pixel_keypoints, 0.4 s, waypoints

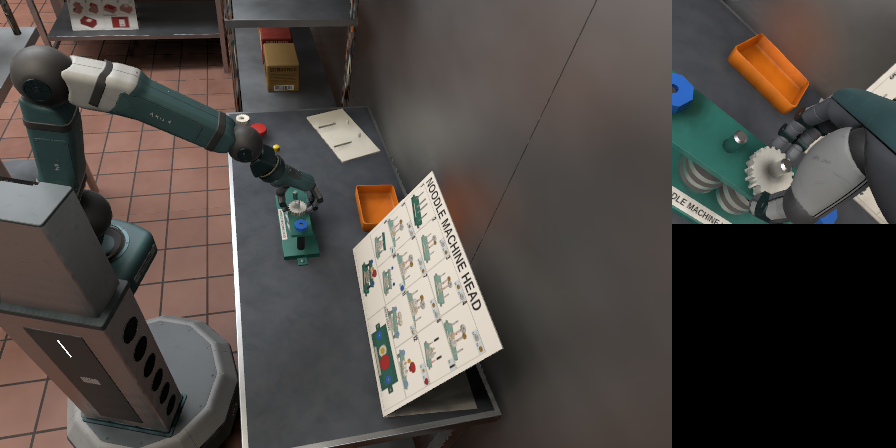R -94 -44 1097, -7 67 73, 99 -6 15, 44, tips 15 15 125, 24 75 126, 6 74 125. Base. Camera 883, 7 -68 -73

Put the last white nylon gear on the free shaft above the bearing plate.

R462413494447470494476467495t500498500i500504500m500505500 B500500500
